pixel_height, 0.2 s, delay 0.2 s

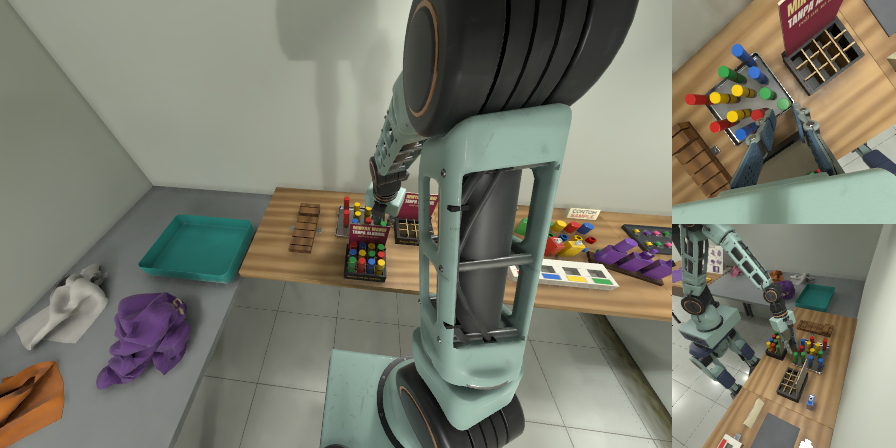R 155 560 494, 15 95 27, 88 0 -48, 31. Base. Camera 680, 0 76 65, 100 0 0

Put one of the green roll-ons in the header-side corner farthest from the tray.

R382224094 B500500500
